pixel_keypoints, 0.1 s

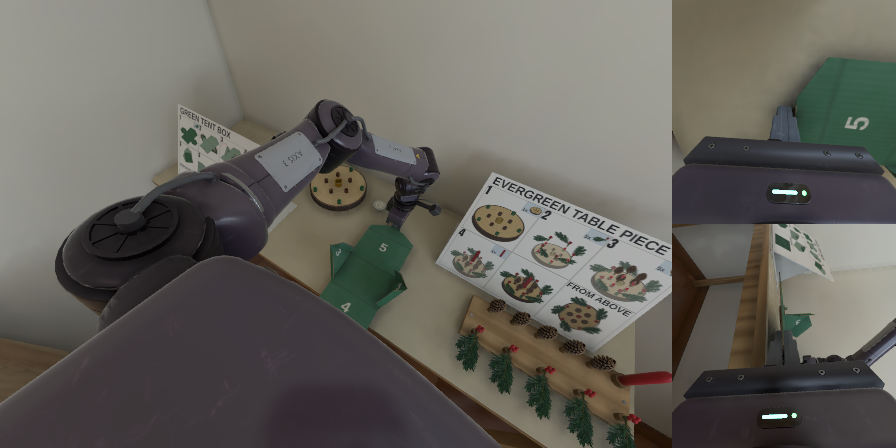R 32 263 653, -38 -76 54, 0 -58 -82, 1. L 199 11 850, 0 58 82, -56 68 -48, 0. Base. Camera 717, 0 -58 -82

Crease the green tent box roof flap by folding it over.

R533729502511655497512653507 L566470499 B500500500
